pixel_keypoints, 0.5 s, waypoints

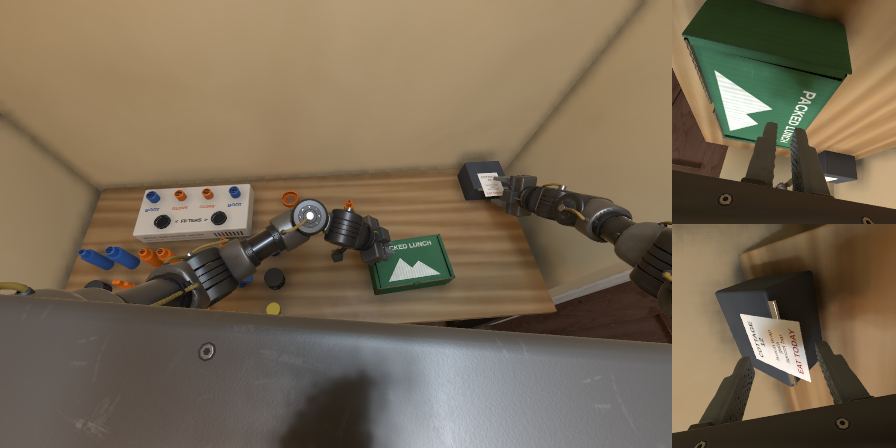R 509 -107 896, -15 -28 95, 5 95 30, 60. L 142 66 768, 60 26 75, -16 -89 44, 15. Base. Head 4 62. Camera 835, 0 -47 -88

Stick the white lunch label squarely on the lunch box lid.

R689458500660439508659456493 L528520501550526500553544500 B500500500 E495500
